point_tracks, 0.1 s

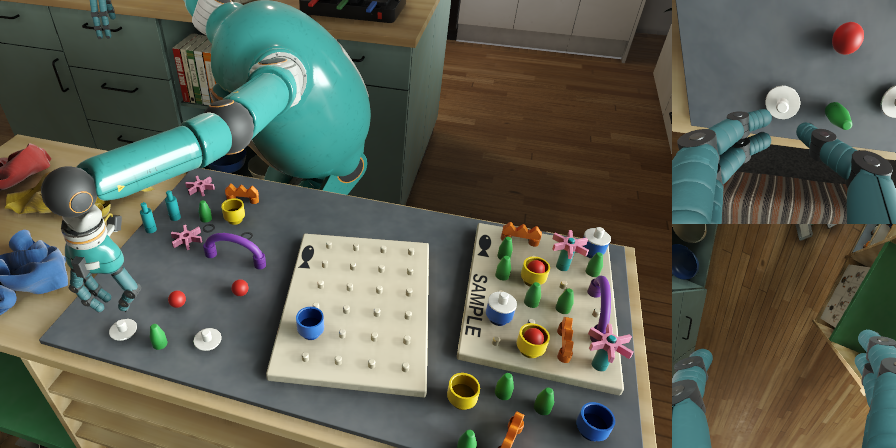R -654 -575 1618, 2 76 64, 14 64 -76, 126, tips 0 -75 146, 12 74 147, -12 74 147. L -378 131 952, -1 75 66, 97 15 -17, 22, tips 0 20 145, 12 -19 146, -12 -19 146. Base. Camera 1661, -2 -76 -65
0: (94.6, -21.3, 1.541)
1: (110.9, 13.4, 1.674)
2: (102.4, 32.1, 1.563)
3: (0.000, -0.075, 0.146)
4: (0.012, 0.074, 0.147)
5: (-0.012, 0.074, 0.147)
10: (91.3, 249.2, 0.874)
11: (122.4, 302.8, 0.949)
12: (99.8, 298.4, 0.956)
13: (0.000, 0.020, 0.145)
14: (0.012, -0.019, 0.146)
15: (-0.012, -0.019, 0.146)
base: (0.000, 0.000, 0.000)

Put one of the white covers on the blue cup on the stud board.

0: (94.7, -21.3, 1.541)
1: (111.0, 13.3, 1.674)
2: (102.5, 32.0, 1.563)
10: (92.2, 252.4, 0.879)
11: (122.8, 305.9, 0.953)
12: (100.1, 301.4, 0.961)
14: (0.012, -0.019, 0.147)
